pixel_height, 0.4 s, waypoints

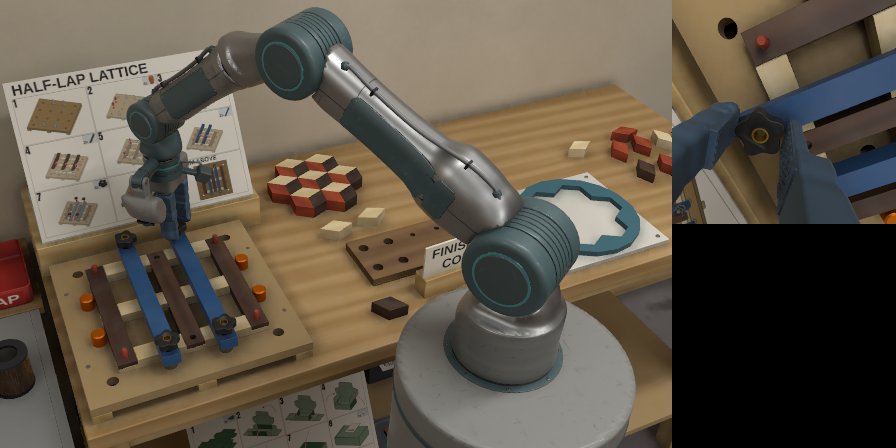R -286 982 1259, 1 100 0, -26 0 -97, 40. Base. Camera 1077, 1 60 80, 100 -2 0

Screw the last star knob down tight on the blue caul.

R164226095500609501492 B500500500
